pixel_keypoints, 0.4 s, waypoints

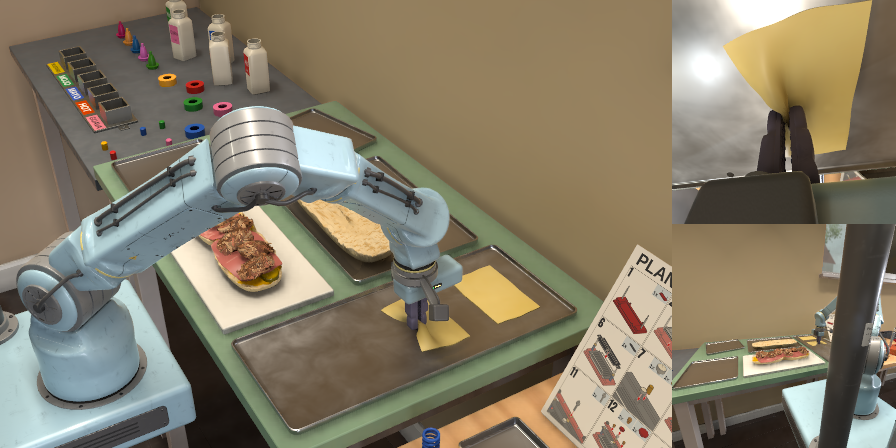R 125 151 1389, 6 83 56, 86 -33 40, 5. Base. Camera 1787, -4 -84 -55

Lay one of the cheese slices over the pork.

R577527496570625495585616497 B500500500
